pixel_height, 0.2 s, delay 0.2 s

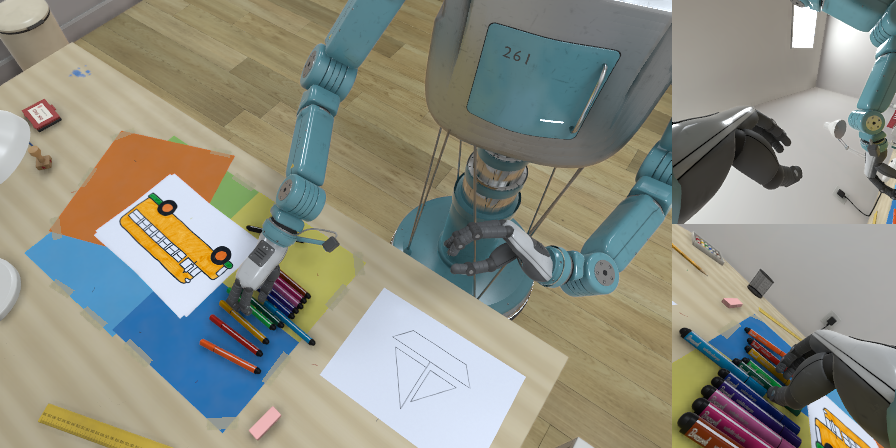R -173 846 375, -21 95 -23, -63 -31 -71, 24, tips 15 27 124, 21 66 125, 4 66 125. L 171 661 365, -96 22 -18, 26 92 -28, 34, tips 15 -22 124, 21 -71 125, 4 -71 125. Camera 875, -2 84 54, 100 2 0

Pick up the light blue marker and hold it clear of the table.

R255296054511500490498t500501500i500499500m500499500 L456256213500500500501t500500500i500500500
